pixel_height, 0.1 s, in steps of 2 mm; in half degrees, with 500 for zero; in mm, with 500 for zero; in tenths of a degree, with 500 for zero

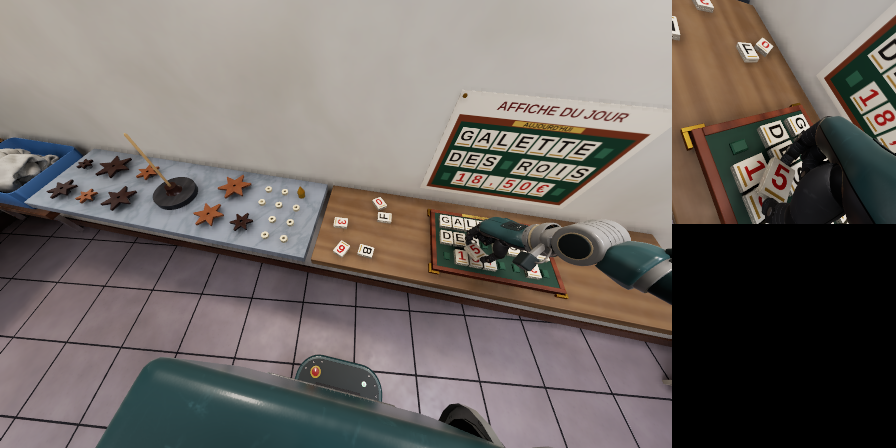R 368 525 277, -1 100 -1, -40 0 91, 24, tips 15 20 124, 15 73 125, 7 44 65, -10 42 58, -21 41 52. Base. Camera 1465, 0 82 57, 100 0 0

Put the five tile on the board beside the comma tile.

R492254469500535499485t500507500i501494500m500500502r500499502l500500502 B500500500
